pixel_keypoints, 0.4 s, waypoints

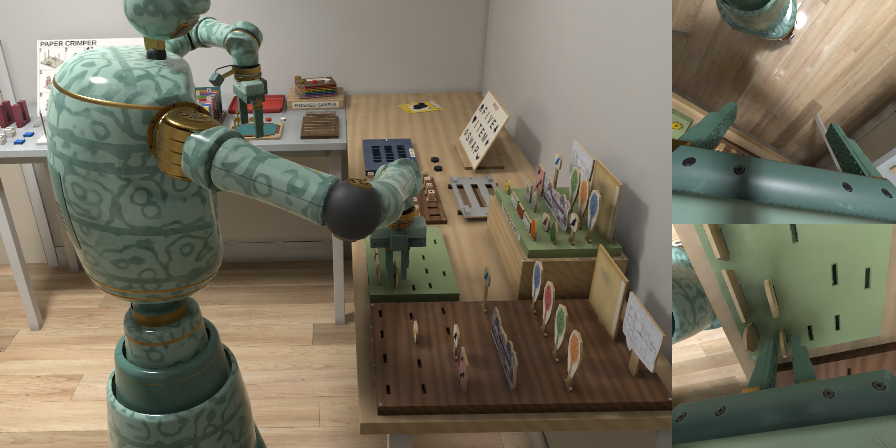R 126 101 1328, 3 89 46, 100 -2 -1, 18. L -213 -248 1611, 2 88 47, -42 -41 81, 110. Base. Camera 748, -2 -88 -47

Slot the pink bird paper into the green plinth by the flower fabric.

R561483488551561488569561488 L411282500 B500500500
